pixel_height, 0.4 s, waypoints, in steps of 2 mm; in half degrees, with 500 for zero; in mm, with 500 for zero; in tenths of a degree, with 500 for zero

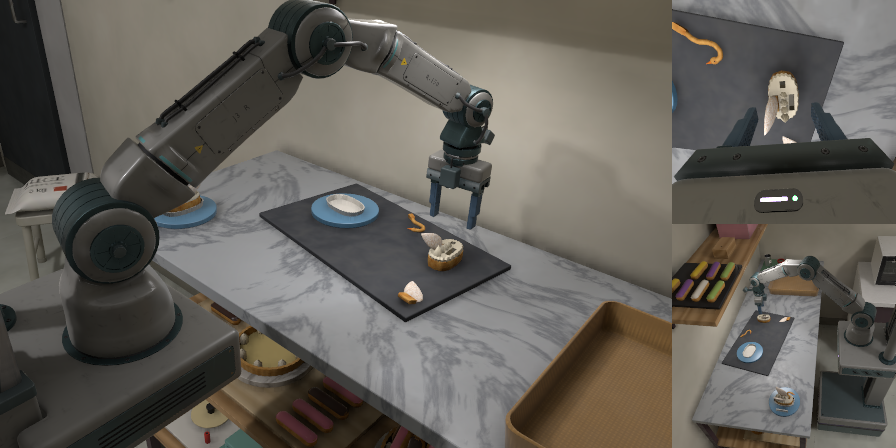R 242 516 1008, 0 100 1, 78 0 -62, 70. Base. Camera 1454, 1 47 88, 100 -2 0

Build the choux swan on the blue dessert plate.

R447249430500501500500 B500500500
